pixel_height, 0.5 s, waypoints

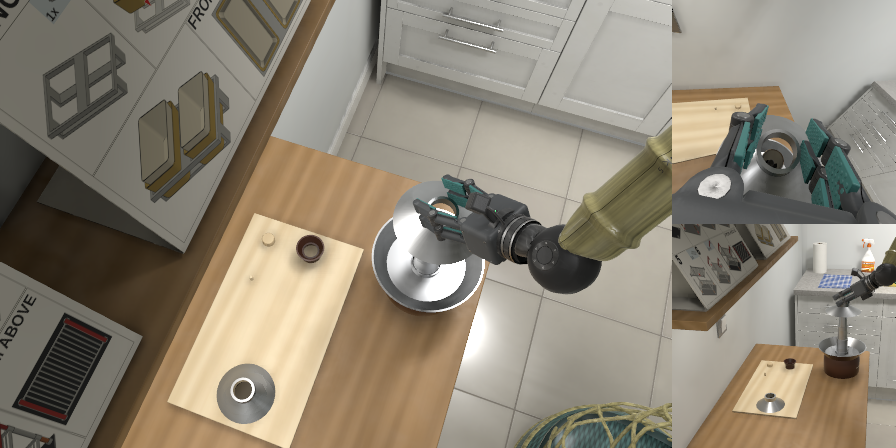R 142 853 413, -54 57 62, 75 1 66, 50. Camera 1196, -2 91 41, 100 2 0

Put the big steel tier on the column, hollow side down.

R433225259500500500490
